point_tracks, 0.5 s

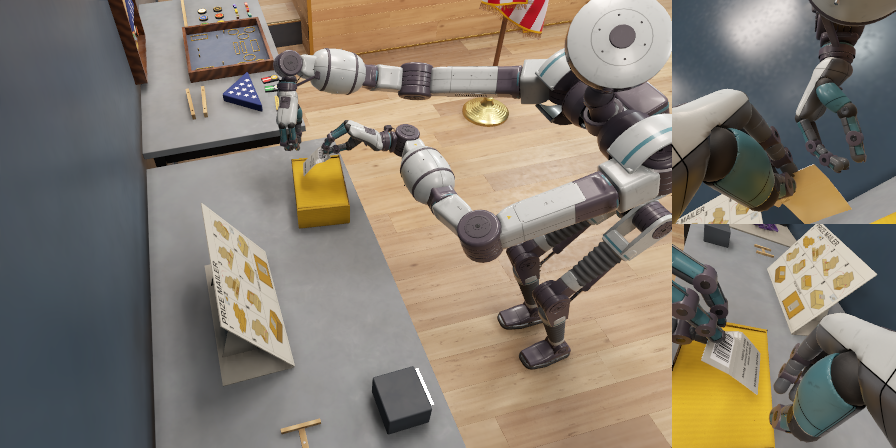R -132 -272 1799, 15 71 68, -28 70 -66, 15, tips 21 40 154, 30 76 154, 6 76 154. L -24 -245 1743, -85 46 27, 50 53 68, 0, tips 21 -49 153, 30 -64 154, 5 -65 154. Base. Camera 1303, -2 -69 -72
0: (287.6, 110.6, 1.717)
1: (297.0, 138.3, 1.810)
2: (293.6, 144.5, 1.787)
3: (0.021, 0.040, 0.154)
4: (0.030, 0.076, 0.154)
5: (0.006, 0.076, 0.154)
10: (359.4, 128.5, 1.710)
11: (329.0, 149.1, 1.750)
12: (325.8, 145.2, 1.736)
13: (0.021, -0.049, 0.153)
14: (0.030, -0.064, 0.154)
15: (0.005, -0.065, 0.154)
base: (0.000, 0.000, 0.000)

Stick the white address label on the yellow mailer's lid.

0: (287.6, 110.7, 1.717)
1: (297.0, 138.4, 1.810)
2: (293.6, 144.5, 1.787)
10: (356.3, 136.2, 1.733)
11: (326.7, 156.7, 1.773)
12: (323.5, 153.0, 1.759)
13: (0.021, -0.055, 0.151)
14: (0.029, -0.059, 0.152)
15: (0.007, -0.061, 0.153)
